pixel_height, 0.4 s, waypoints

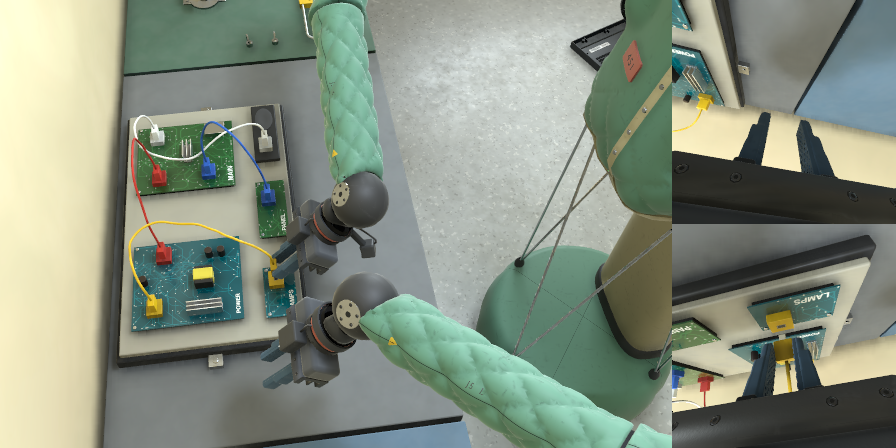R -100 1036 641, -64 76 -9, 13 0 -99, 21. L -99 976 426, -64 76 -8, 13 0 -99, 32. Base. Camera 1131, 0 82 57, 100 1 0

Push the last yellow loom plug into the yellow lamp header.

R279264095500500500479 L340384192500500500500 B500500500
